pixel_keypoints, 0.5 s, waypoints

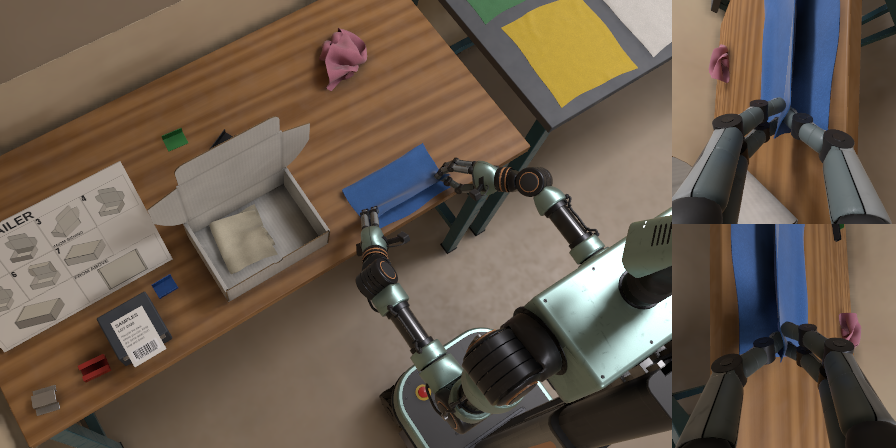R 267 -121 1835, -83 -10 55, -29 -77 -57, 0, tips 0 -7 146, 12 5 147, -12 3 147. L 88 -18 1782, 0 -59 81, 29 77 57, 0, tips 0 6 147, 12 -6 147, -12 -5 148. Base. Camera 2476, 6 -37 -93

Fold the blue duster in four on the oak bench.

R650433502607436503604425503t500512495i500491496m500491496 L538535502538498504535485502t500487493i500510495m500511495 B500500500
